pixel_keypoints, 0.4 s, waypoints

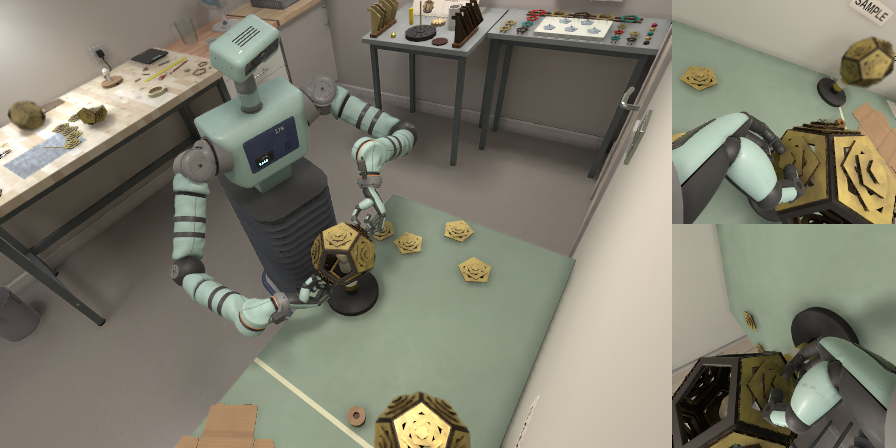R -26 140 952, 61 -80 0, 63 49 60, 8, tips 16 24 90, 15 53 91, 5 38 56. L 63 17 952, -58 81 -5, -81 -58 -4, 8, tips 15 -24 90, 15 -53 90, 5 -36 57. Base. Camera 927, -16 -67 -73

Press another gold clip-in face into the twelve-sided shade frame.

R463630502488573504494578498t500504499i500495498m500500500 L549456499519508500525515500t500497499i501505499m500499499 B500500500
